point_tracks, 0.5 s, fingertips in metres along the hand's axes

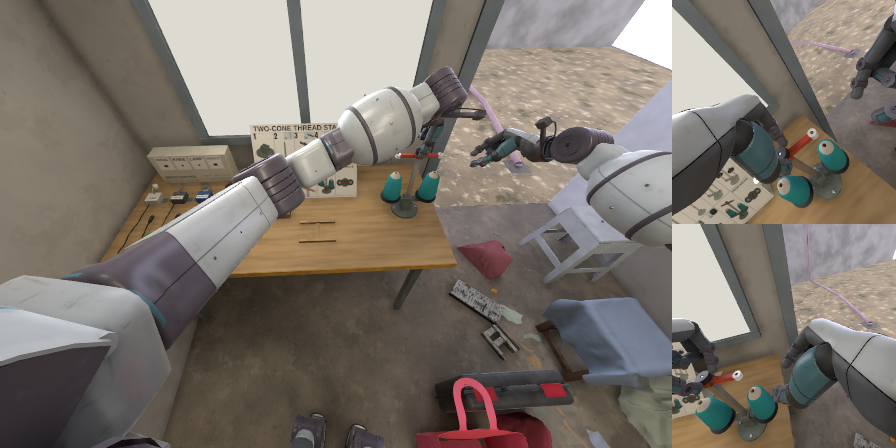R 455 -215 779, -62 27 73, 37 -73 58, 20, tips 21 30 153, 23 86 154, 8 54 93. L 288 -245 794, 0 62 79, -22 77 -60, 11, tips 17 -35 152, 24 -78 154, 9 -55 79. Base. Camera 752, 0 -63 -78
0: (519.7, 136.4, 0.691)
1: (475.6, 159.9, 0.767)
2: (475.9, 152.9, 0.790)
3 thumb: (0.021, 0.030, 0.153)
4 index: (0.023, 0.086, 0.154)
5 middle: (0.008, 0.054, 0.093)
10: (434.5, 113.0, 0.699)
11: (422.6, 151.3, 0.784)
12: (422.5, 145.8, 0.803)
13 thumb: (0.017, -0.035, 0.152)
14 index: (0.024, -0.078, 0.154)
15 middle: (0.009, -0.055, 0.079)
base: (0.000, 0.000, 0.000)

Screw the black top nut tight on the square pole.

0: (519.6, 136.3, 0.690)
1: (475.4, 159.8, 0.766)
2: (475.8, 152.7, 0.790)
3 thumb: (0.022, 0.030, 0.153)
5 middle: (0.008, 0.055, 0.092)
10: (432.8, 112.5, 0.701)
11: (421.7, 151.7, 0.783)
12: (420.6, 144.9, 0.807)
13 thumb: (0.021, -0.031, 0.153)
14 index: (0.022, -0.086, 0.155)
15 middle: (0.009, -0.054, 0.091)
